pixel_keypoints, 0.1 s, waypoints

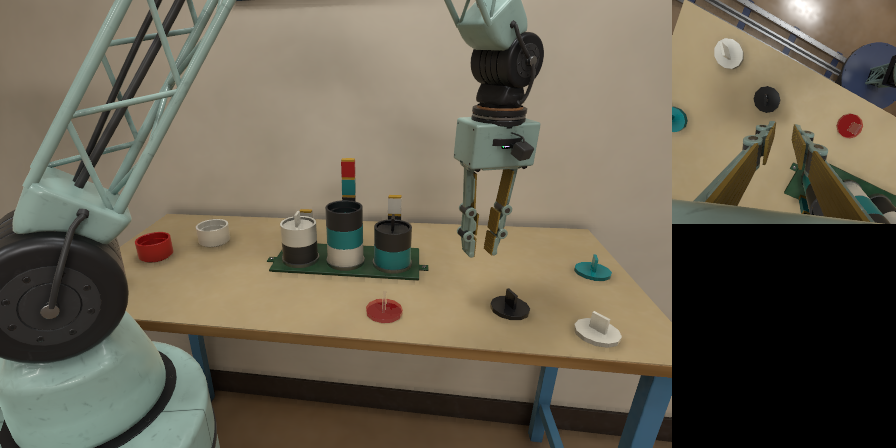R 287 36 839, 1 91 41, -99 8 -14, 34. Base. Camera 1289, -3 -92 -39

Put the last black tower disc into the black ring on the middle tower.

R684478478687561479663566476 B500500500
